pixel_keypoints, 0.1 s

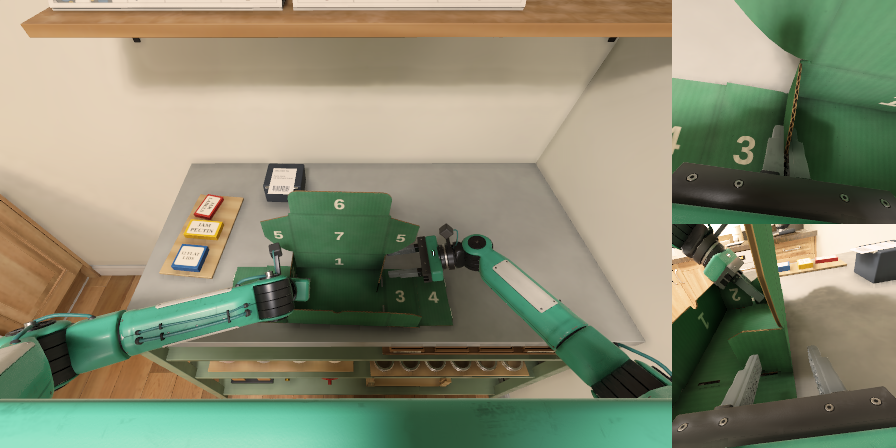R 149 103 802, -95 16 26, 4 -79 61, 55. L -114 154 791, 3 6 100, 100 3 -3, 2. Base. Head 0 52. Camera 1593, 0 -62 -79

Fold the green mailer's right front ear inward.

R619555468572582484570552475 L446600505458587504452587504 B500500500
